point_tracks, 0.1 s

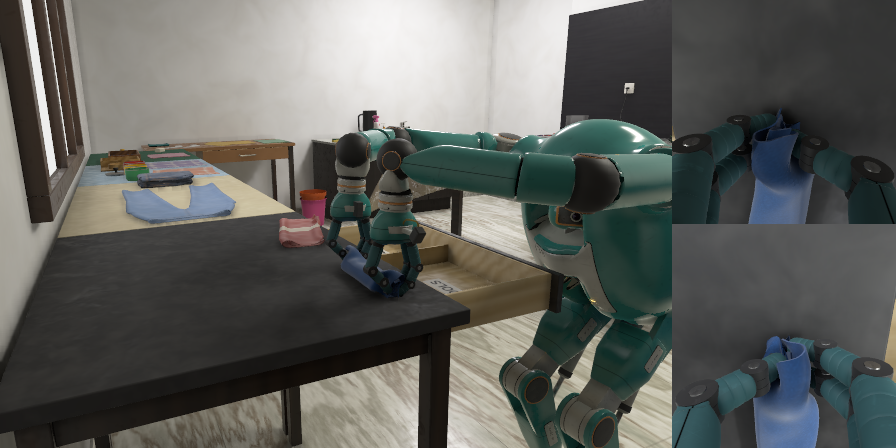R 28 75 1096, -3 97 23, 92 -6 39, 0, tips 0 -6 140, 12 11 144, -12 12 144. L 101 117 919, -2 98 22, -91 7 -40, 3, tips 0 7 140, 12 -13 144, -12 -12 144. Base. Camera 1188, -2 -97 -24
0: (349.9, 203.2, 1.069)
1: (343.6, 257.7, 1.092)
2: (352.2, 256.9, 1.100)
3: (0.000, -0.006, 0.140)
4: (0.012, 0.011, 0.144)
5: (-0.012, 0.012, 0.144)
10: (393.3, 223.0, 0.893)
11: (384.7, 287.8, 0.914)
12: (395.5, 286.3, 0.923)
13: (0.000, 0.007, 0.140)
14: (0.012, -0.013, 0.144)
15: (-0.012, -0.012, 0.144)
base: (0.000, 0.000, 0.000)

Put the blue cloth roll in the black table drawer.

0: (349.6, 203.4, 1.069)
1: (343.5, 257.9, 1.092)
2: (351.8, 257.1, 1.100)
3: (0.000, 0.015, 0.128)
4: (0.012, -0.009, 0.135)
5: (-0.012, -0.009, 0.135)
10: (393.2, 223.1, 0.893)
11: (385.3, 287.8, 0.915)
12: (394.8, 286.5, 0.923)
13: (0.000, -0.014, 0.128)
14: (0.012, 0.008, 0.135)
15: (-0.012, 0.008, 0.135)
